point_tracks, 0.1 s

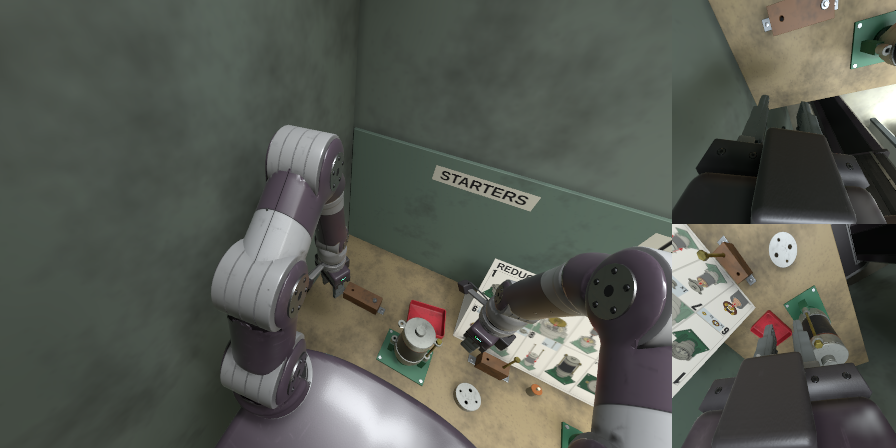R 331 285 663, 0 65 76, -79 47 -40, 26. L -10 177 781, 0 66 75, 58 61 -54, 42. Base. Camera 928, 0 -66 -75
0: (492.9, 321.6, 0.572)
1: (476.6, 334.2, 0.672)
2: (465.5, 346.3, 0.654)
10: (331.1, 261.7, 0.691)
11: (337.8, 293.1, 0.764)
12: (325.4, 277.3, 0.797)
base: (0.000, 0.000, 0.000)

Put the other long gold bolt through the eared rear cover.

0: (505.9, 324.8, 0.577)
1: (486.7, 335.6, 0.679)
2: (478.8, 350.3, 0.657)
10: (331.2, 261.7, 0.691)
11: (337.8, 293.1, 0.764)
12: (325.4, 277.3, 0.797)
